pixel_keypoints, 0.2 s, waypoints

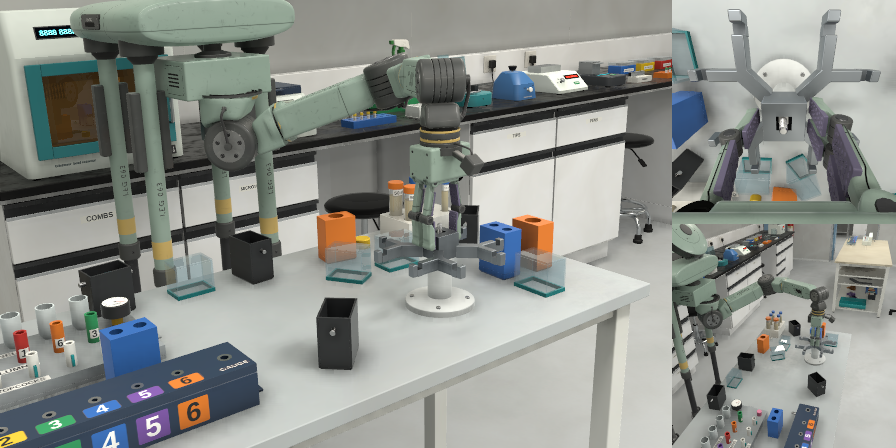R 169 15 1226, 4 95 30, -82 20 -54, 55. Base. Camera 1302, -4 -96 -29

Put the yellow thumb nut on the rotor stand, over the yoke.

R601392498618494497584507497 B500500500
